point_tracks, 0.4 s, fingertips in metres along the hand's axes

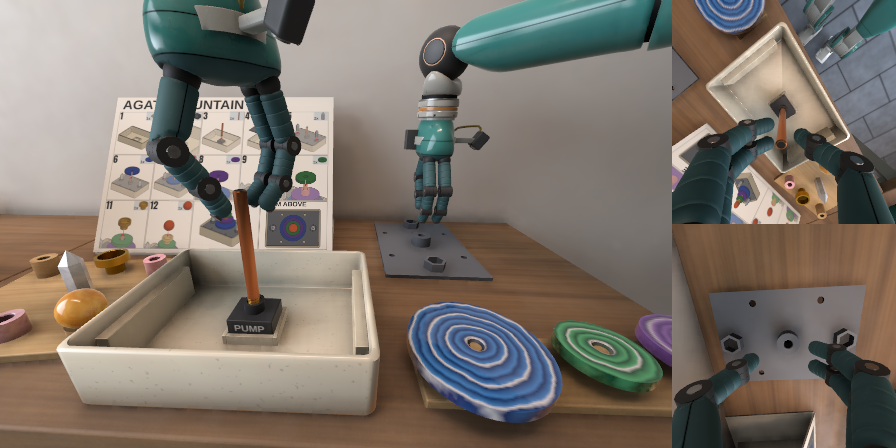R 160 -29 465, 0 93 36, -6 36 -93, 54, tips 0 -36 145, 12 35 146, -12 35 146. L -82 -24 223, 0 93 36, -64 27 -72, 21, tips 0 19 145, 12 -18 146, -12 -18 146. Base. Head -9 21. Camera 211, 0 -94 -35
0: (433.0, 136.6, 0.421)
1: (418.7, 200.9, 0.499)
2: (429.4, 213.3, 0.431)
3 thumb: (0.000, -0.036, 0.145)
4 index: (0.012, 0.035, 0.146)
5 middle: (-0.012, 0.035, 0.146)
10: (217.5, 27.8, 0.180)
11: (217.1, 199.8, 0.208)
12: (259.9, 190.6, 0.237)
13 thumb: (0.000, 0.019, 0.145)
14 index: (0.012, -0.018, 0.146)
15 middle: (-0.012, -0.018, 0.146)
base: (0.000, 0.000, 0.000)
head: (-0.149, 0.358)

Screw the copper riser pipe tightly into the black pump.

0: (433.1, 136.6, 0.421)
1: (418.8, 201.0, 0.499)
2: (429.5, 213.4, 0.430)
10: (224.4, 29.1, 0.183)
11: (243.4, 199.9, 0.208)
12: (247.5, 188.2, 0.245)
13 thumb: (0.000, 0.020, 0.145)
14 index: (0.012, -0.019, 0.146)
